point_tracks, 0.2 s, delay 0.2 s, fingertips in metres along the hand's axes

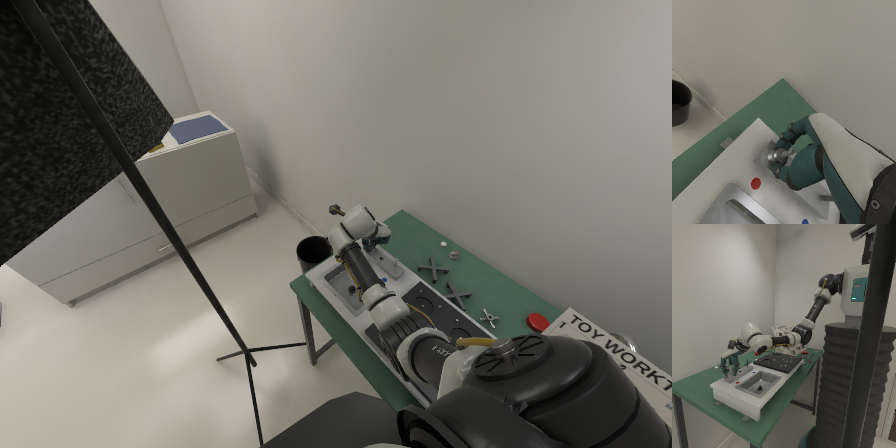R 116 73 876, 0 72 69, 64 -53 55, 22, tips 13 28 124, 23 65 125, 11 65 125, -10 41 59, -21 39 53. Base. Head -30 44. Camera 1568, 0 -72 -70
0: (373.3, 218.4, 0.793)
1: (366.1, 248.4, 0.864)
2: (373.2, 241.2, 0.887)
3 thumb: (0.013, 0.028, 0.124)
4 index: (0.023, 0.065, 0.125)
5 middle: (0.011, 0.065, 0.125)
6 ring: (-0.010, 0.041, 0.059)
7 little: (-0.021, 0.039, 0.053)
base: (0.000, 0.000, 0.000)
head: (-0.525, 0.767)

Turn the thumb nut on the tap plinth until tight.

0: (372.5, 218.0, 0.794)
1: (366.1, 245.9, 0.872)
2: (372.1, 243.1, 0.881)
3 thumb: (0.022, 0.066, 0.107)
4 index: (0.021, 0.048, 0.119)
5 middle: (0.005, 0.048, 0.116)
6 ring: (-0.010, 0.042, 0.057)
7 little: (-0.021, 0.040, 0.052)
head: (-0.523, 0.767)
